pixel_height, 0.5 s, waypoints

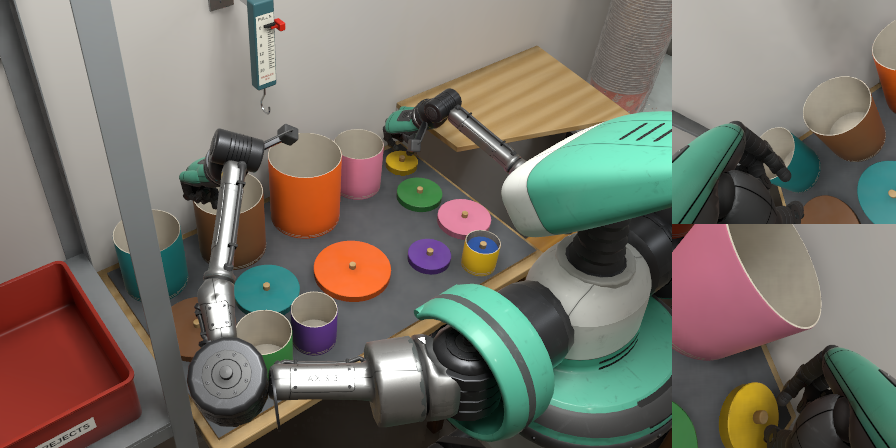R 184 1049 1387, 18 94 29, -86 0 51, 11, tips 15 28 125, 15 65 125, 6 44 74, -10 40 66, -22 39 60. L -174 828 918, 1 100 0, 60 0 -80, 11, tips 15 -28 124, 15 -65 125, 6 -43 75, -10 -40 66, -21 -39 60. Base. Camera 1111, 2 68 73, 100 -3 0

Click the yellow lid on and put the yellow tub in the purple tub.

R401155040500500500501t500500500i500500500m500500500l500500500 L220207283500500500501t500500500i499499500m500499500r500500500l500500500 B500500500
